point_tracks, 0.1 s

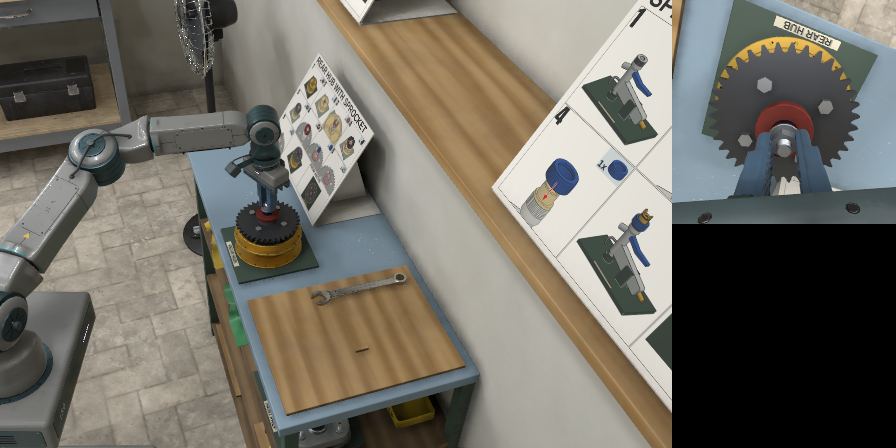R -162 -48 1695, -3 74 68, -70 -49 51, 18. Base. Camera 2067, 4 -75 -66
0: (264.5, 162.4, 1.614)
1: (271.9, 206.6, 1.685)
2: (261.4, 198.9, 1.705)
base: (0.000, 0.000, 0.000)

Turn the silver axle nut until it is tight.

0: (263.9, 162.0, 1.613)
1: (273.2, 207.8, 1.681)
2: (259.0, 197.0, 1.708)
